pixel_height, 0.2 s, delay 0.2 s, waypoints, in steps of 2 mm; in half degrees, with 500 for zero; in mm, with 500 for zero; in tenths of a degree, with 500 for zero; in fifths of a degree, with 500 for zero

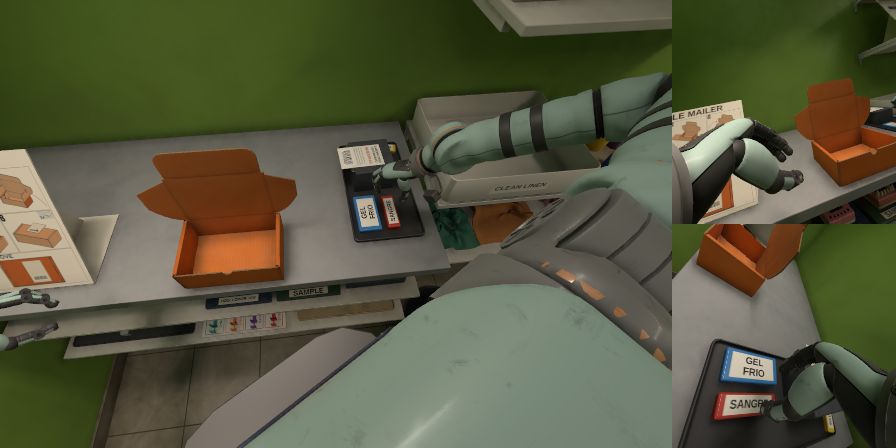R 133 550 448, 6 100 3, -86 3 50, 47, tips 13 13 105, 18 70 106, 3 75 105. L -448 474 139, 58 71 41, 19 38 -91, 22, tips 13 -22 105, 18 -56 105, 4 -57 105. Base. Head -35 56. Camera 1524, 0 83 55, 100 -1 0

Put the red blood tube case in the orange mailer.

R398195482496439505519t500487499i500508499m500503500 L047315525500500500499t500500500m500500500 B500500500
